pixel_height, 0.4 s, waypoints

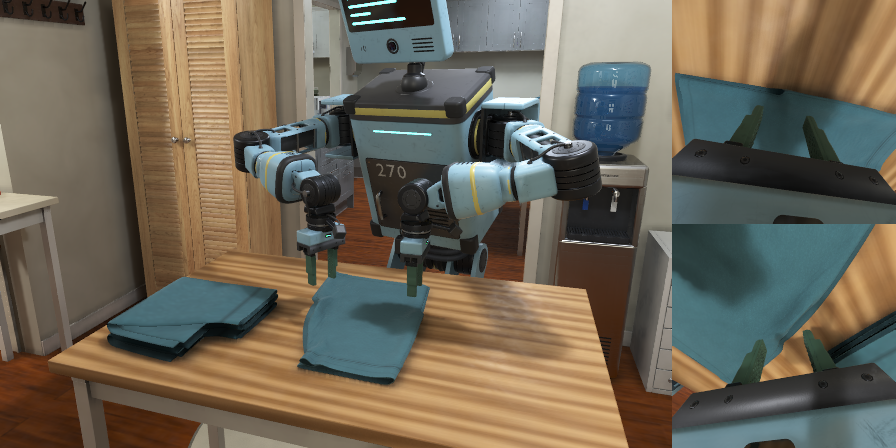R -38 463 1165, 0 100 1, -73 1 -69, 52. L 174 467 1110, 1 100 0, -33 0 -94, 57. Base. Camera 551, 0 28 96, 100 1 0

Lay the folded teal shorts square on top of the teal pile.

R325270097500448500502 L414285084
